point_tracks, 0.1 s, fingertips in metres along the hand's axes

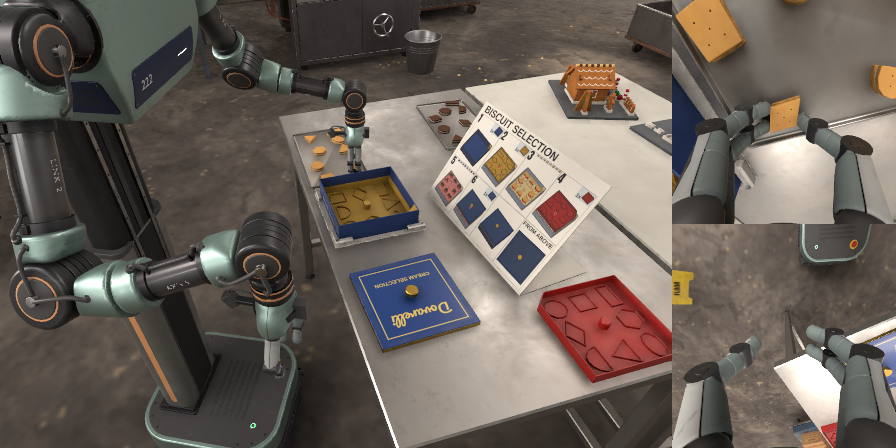R -83 207 742, 3 76 65, 18 -64 74, 50, tips 0 -34 145, 12 33 146, -12 33 146. L 62 -184 1444, 4 76 65, 11 -65 75, 27, tips 0 22 145, 12 -22 146, -12 -22 146. Base. Camera 822, -4 -76 -65
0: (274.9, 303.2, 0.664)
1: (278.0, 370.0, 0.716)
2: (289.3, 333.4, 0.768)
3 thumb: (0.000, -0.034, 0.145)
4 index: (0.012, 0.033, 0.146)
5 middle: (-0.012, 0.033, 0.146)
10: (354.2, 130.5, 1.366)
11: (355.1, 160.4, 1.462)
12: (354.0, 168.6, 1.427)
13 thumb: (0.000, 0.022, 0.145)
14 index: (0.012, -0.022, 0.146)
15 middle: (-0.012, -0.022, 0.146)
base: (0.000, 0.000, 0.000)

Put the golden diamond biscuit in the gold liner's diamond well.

0: (275.0, 303.1, 0.664)
1: (278.1, 369.9, 0.716)
2: (289.4, 333.3, 0.768)
10: (354.2, 130.4, 1.366)
11: (354.9, 161.6, 1.456)
12: (354.1, 167.2, 1.432)
13 thumb: (0.000, 0.018, 0.144)
14 index: (0.012, -0.018, 0.145)
15 middle: (-0.012, -0.018, 0.146)
